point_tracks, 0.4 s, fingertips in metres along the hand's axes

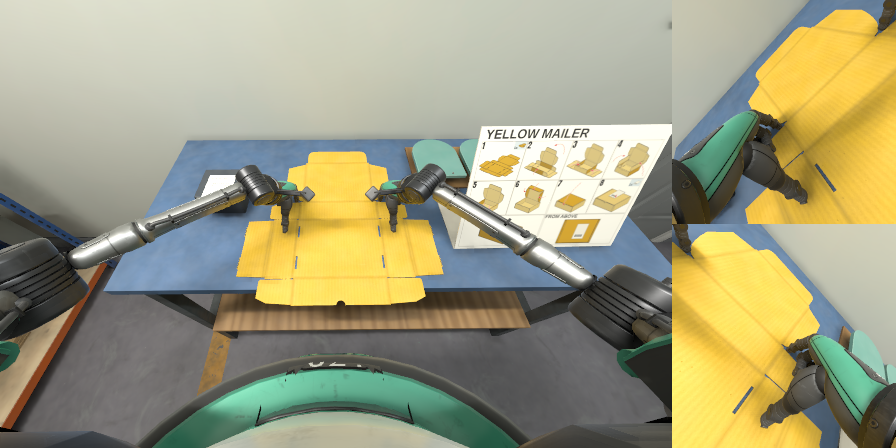R 146 -34 694, 1 63 77, -19 -76 63, 72, tips 15 -12 123, 16 105 124, 6 44 74, -10 40 66, -22 39 60. L -130 -32 693, 0 63 78, -16 77 -62, 71, tips 15 12 123, 16 -103 124, 6 -43 74, -10 -40 66, -22 -39 60. Base. Head -1 52. Camera 564, 0 -58 -82
0: (392.8, 179.1, 0.601)
1: (391.0, 223.4, 0.665)
2: (380.8, 200.3, 0.722)
3 thumb: (0.015, -0.012, 0.123)
4 index: (0.016, 0.105, 0.124)
5 middle: (0.006, 0.044, 0.074)
6 ring: (-0.010, 0.040, 0.066)
7 little: (-0.022, 0.039, 0.060)
10: (283.2, 179.9, 0.600)
11: (285.5, 224.0, 0.665)
12: (294.3, 200.8, 0.722)
13 thumb: (0.015, 0.012, 0.123)
14 index: (0.016, -0.103, 0.124)
15 middle: (0.006, -0.043, 0.074)
16 ring: (-0.010, -0.040, 0.066)
17 little: (-0.022, -0.039, 0.060)
base: (0.000, 0.000, 0.000)
head: (-0.010, 0.903)

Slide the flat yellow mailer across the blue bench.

0: (384.4, 197.3, 0.567)
1: (383.4, 242.3, 0.630)
2: (373.2, 216.8, 0.688)
4 index: (0.015, 0.103, 0.124)
5 middle: (0.006, 0.043, 0.075)
6 ring: (-0.010, 0.040, 0.067)
7 little: (-0.021, 0.039, 0.060)
10: (267.9, 199.2, 0.568)
11: (271.8, 243.4, 0.632)
12: (281.8, 219.1, 0.687)
14 index: (0.016, -0.093, 0.126)
17 little: (-0.021, -0.039, 0.060)
